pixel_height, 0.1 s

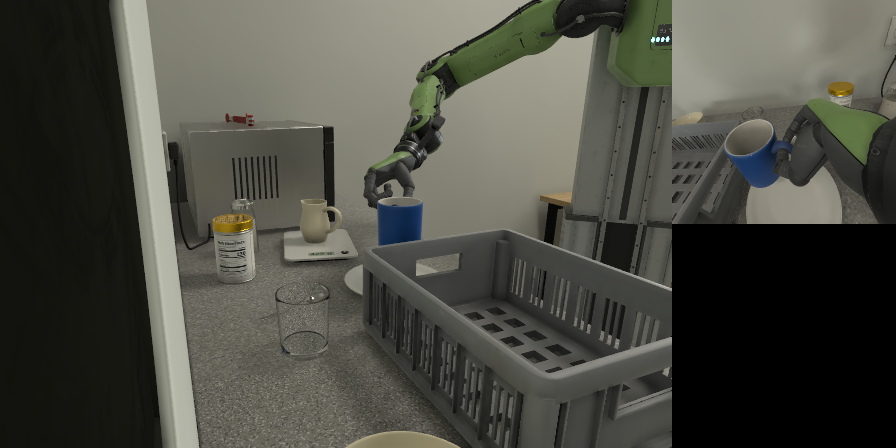R 101 202 802, 7 72 -69, -99 -5 -16, 2, tips 18 33 107, 18 57 108, 7 45 63, -10 33 101. Camera 362, 0 27 96, 100 1 0

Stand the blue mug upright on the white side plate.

R388220129500486500498t500510494i502489493r500501501
